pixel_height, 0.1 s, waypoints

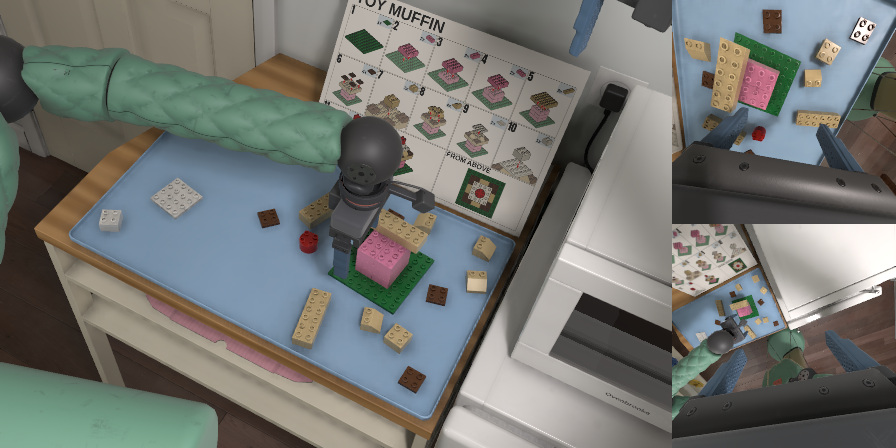R 315 498 579, 0 100 0, 79 0 -62, 110. L 78 954 690, 0 100 1, -44 0 -90, 96. Camera 1079, 4 79 61, 100 -5 0

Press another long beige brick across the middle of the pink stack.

R636068581500499500500 L329277088499498500500
